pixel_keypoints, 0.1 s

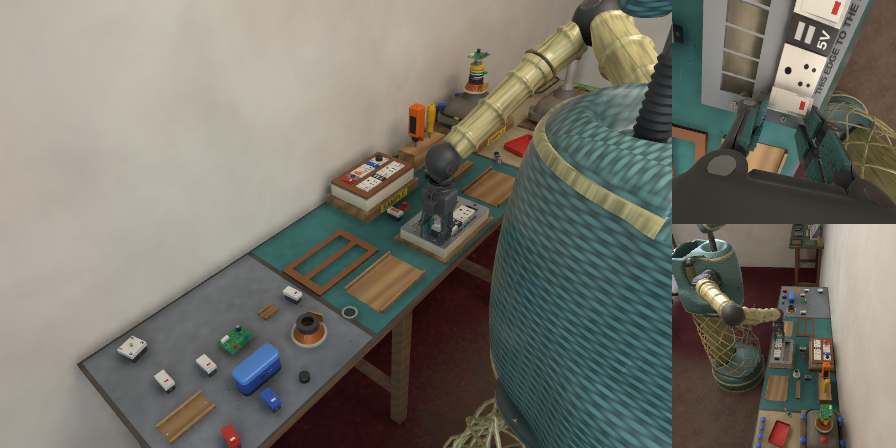R 276 24 1366, 6 78 62, 73 39 -56, 44. Camera 933, -6 -79 -61

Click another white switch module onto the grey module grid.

R601465506589510504606522508
